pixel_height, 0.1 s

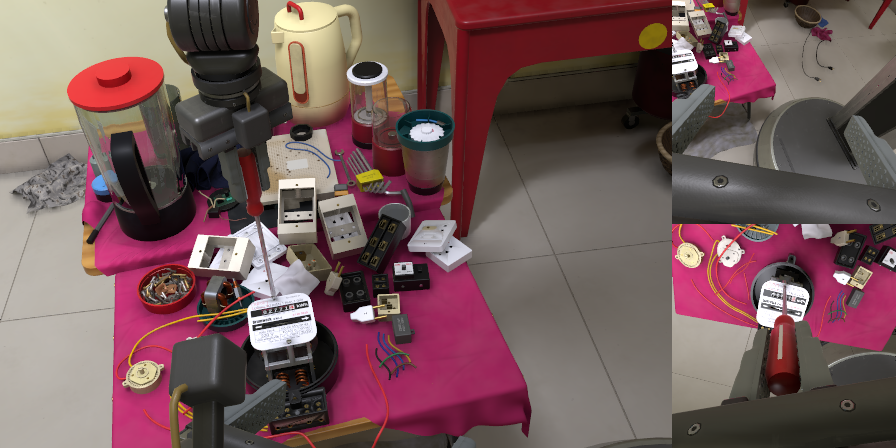R -142 519 670, 0 100 0, 80 0 60, 20. L -19 380 250, 39 49 78, 91 -5 -42, 110. Camera 808, -6 66 75, 100 9 0

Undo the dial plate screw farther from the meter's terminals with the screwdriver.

R246184288500445500480 L359430428
